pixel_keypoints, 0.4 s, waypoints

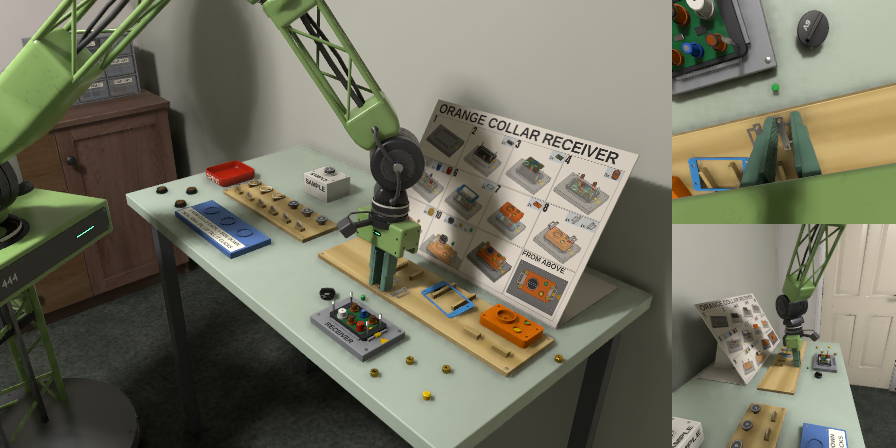R 79 114 1046, -8 92 39, -63 -35 69, 17. Camera 1410, -1 -89 -46

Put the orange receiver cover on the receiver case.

R550501499553602494533584504
